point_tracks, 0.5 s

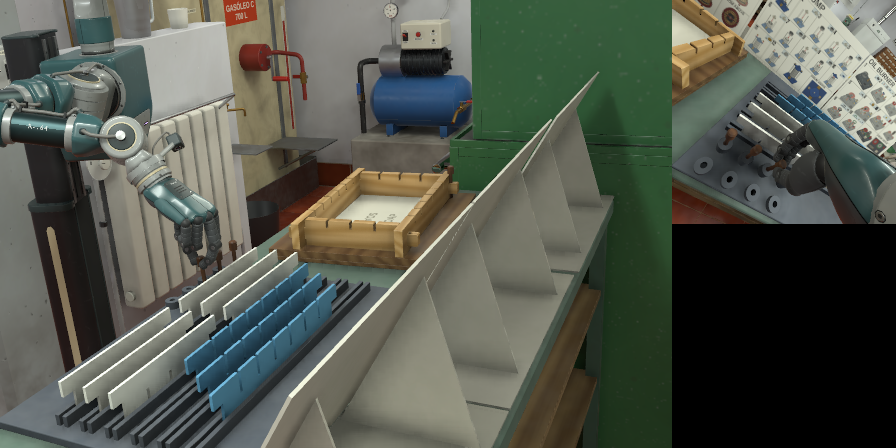R -219 55 1280, 8 94 33, 89 8 -44, 5, tips 15 35 124, 24 54 125, 7 56 126, -10 41 57, -21 41 52. Base. Camera 551, -7 -94 -34
0: (189.5, 186.5, 1.240)
1: (193.7, 256.2, 1.286)
2: (206.5, 257.8, 1.275)
3: (0.015, 0.035, 0.124)
4: (0.024, 0.054, 0.125)
5: (0.007, 0.056, 0.126)
6: (-0.010, 0.041, 0.057)
7: (-0.021, 0.041, 0.052)
base: (0.000, 0.000, 0.000)

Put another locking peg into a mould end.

0: (203.3, 128.3, 1.224)
1: (208.3, 201.3, 1.268)
2: (218.6, 202.1, 1.259)
3: (0.016, 0.048, 0.120)
4: (0.022, 0.049, 0.123)
5: (0.006, 0.048, 0.122)
6: (-0.011, 0.043, 0.056)
7: (-0.021, 0.042, 0.051)
